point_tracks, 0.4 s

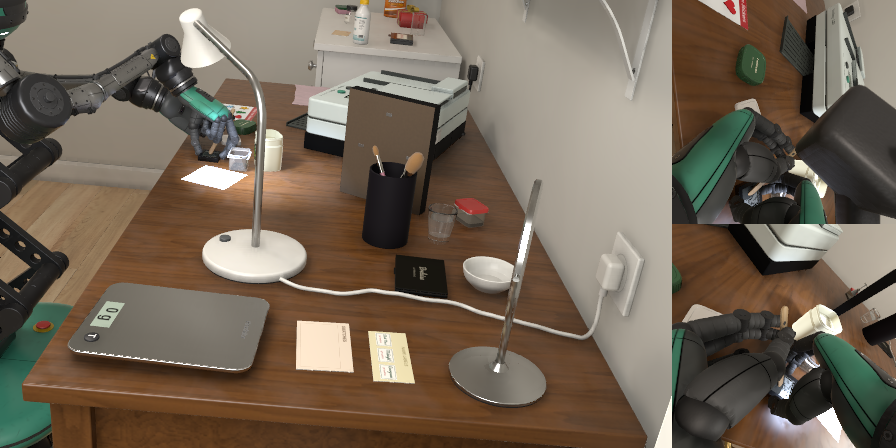R -259 -153 1552, -9 93 37, 99 11 -3, 37, tips 14 20 124, 24 72 125, 6 72 125, -10 43 56, -22 42 51. L -234 -223 1577, 85 32 -42, -36 -23 -91, 0, tips 15 -42 124, 23 -55 125, 6 -53 125, -11 -43 56, -22 -42 51. Base. Camera 529, 9 -91 -41
0: (212.7, 92.5, 1.508)
1: (197.5, 148.1, 1.553)
2: (224.5, 150.9, 1.551)
3: (0.014, 0.020, 0.124)
4: (0.024, 0.072, 0.125)
5: (0.006, 0.072, 0.125)
6: (-0.010, 0.043, 0.056)
7: (-0.022, 0.042, 0.051)
10: (181.4, 103.1, 1.627)
11: (222.4, 115.9, 1.568)
12: (227.0, 119.3, 1.586)
13: (0.015, -0.042, 0.124)
14: (0.023, -0.055, 0.125)
15: (0.006, -0.053, 0.125)
16: (-0.011, -0.043, 0.056)
17: (-0.022, -0.042, 0.051)
base: (0.000, 0.000, 0.000)

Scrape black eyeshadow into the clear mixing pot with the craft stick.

0: (212.9, 93.1, 1.509)
1: (201.1, 148.9, 1.553)
2: (220.9, 151.1, 1.552)
3: (0.017, 0.041, 0.119)
4: (0.023, 0.062, 0.123)
5: (0.006, 0.062, 0.122)
6: (-0.011, 0.042, 0.056)
7: (-0.022, 0.042, 0.050)
10: (182.6, 103.1, 1.632)
11: (223.5, 115.9, 1.573)
12: (228.1, 119.2, 1.591)
13: (0.013, -0.060, 0.117)
14: (0.021, -0.044, 0.121)
15: (0.006, -0.047, 0.122)
